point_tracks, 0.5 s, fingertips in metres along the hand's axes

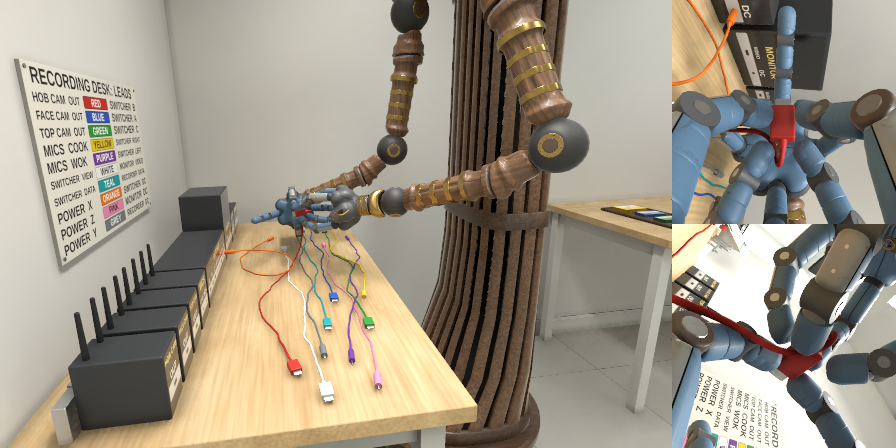R -121 -30 1210, 14 13 -98, -14 -98 -15, 16, tips 0 -16 162, 116 0 177, -2 19 161, -124 0 174. L -91 -38 1213, -90 8 43, -40 -50 -76, 32, tips 0 26 178, 26 0 178, -1 -26 178, -25 0 178. Base. Camera 436, -3 -97 -25
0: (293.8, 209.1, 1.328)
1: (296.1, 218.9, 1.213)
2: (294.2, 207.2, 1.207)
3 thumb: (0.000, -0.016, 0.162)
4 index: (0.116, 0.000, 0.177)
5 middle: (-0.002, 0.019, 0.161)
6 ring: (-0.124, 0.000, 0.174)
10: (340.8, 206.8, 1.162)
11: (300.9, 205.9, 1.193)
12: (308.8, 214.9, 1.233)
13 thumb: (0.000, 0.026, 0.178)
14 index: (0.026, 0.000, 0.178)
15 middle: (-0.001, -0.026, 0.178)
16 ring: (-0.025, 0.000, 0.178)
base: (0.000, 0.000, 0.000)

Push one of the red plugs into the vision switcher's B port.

0: (294.2, 209.2, 1.328)
1: (296.1, 216.6, 1.212)
2: (295.0, 209.6, 1.209)
3 thumb: (0.000, -0.012, 0.159)
4 index: (0.116, 0.000, 0.176)
5 middle: (0.001, 0.011, 0.156)
6 ring: (-0.129, 0.000, 0.171)
10: (339.2, 206.7, 1.163)
11: (299.3, 205.9, 1.193)
12: (307.3, 215.0, 1.234)
13 thumb: (0.000, 0.027, 0.179)
14 index: (0.027, 0.000, 0.179)
15 middle: (0.000, -0.027, 0.179)
16 ring: (-0.027, 0.000, 0.179)
